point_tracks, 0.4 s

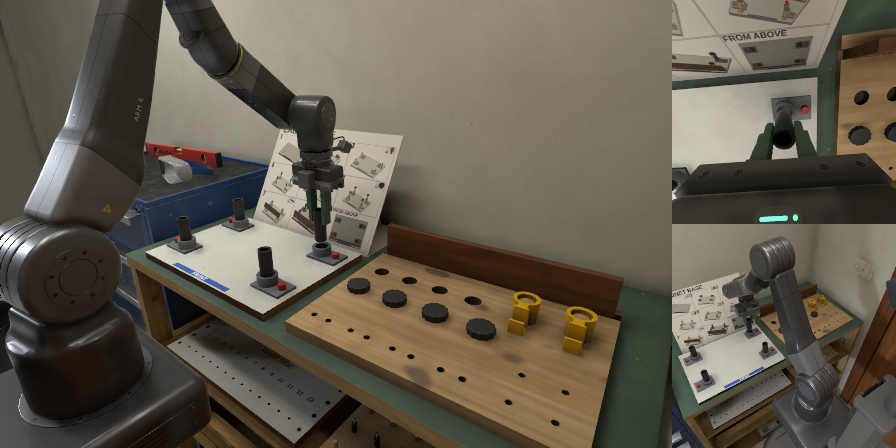R -36 -15 920, 4 92 38, 77 22 -60, 27. Base. Camera 443, -4 -93 -37
0: (315.8, 163.6, 0.874)
1: (311.1, 214.0, 0.934)
2: (326.7, 218.4, 0.906)
base: (0.000, 0.000, 0.000)

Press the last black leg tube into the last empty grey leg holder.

0: (316.5, 173.6, 0.882)
1: (316.1, 224.3, 0.933)
2: (322.7, 226.2, 0.921)
